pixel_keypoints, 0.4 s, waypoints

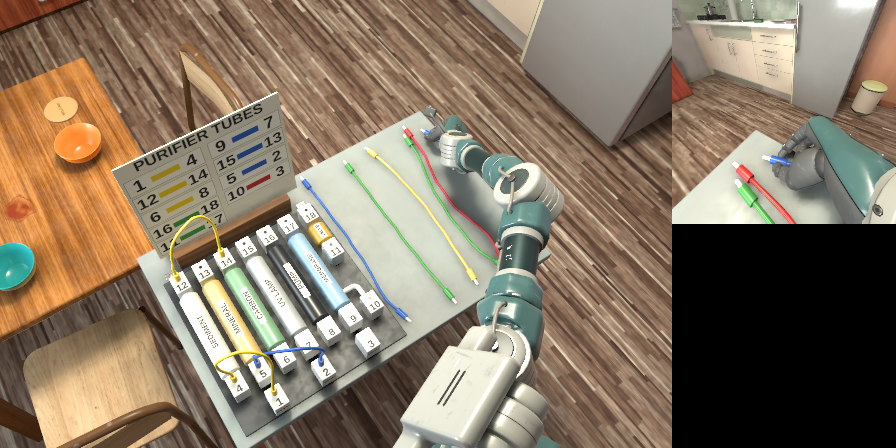R 250 -235 1613, -44 6 90, 67 -65 37, 0, tips 16 35 124, 16 57 125, 6 44 68, -10 40 60, -21 40 54. Base. Camera 2092, -1 -50 -87

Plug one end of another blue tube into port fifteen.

R620345493591362494593358493t501509497i501492497m500500495r500500497l500501497 B500500500
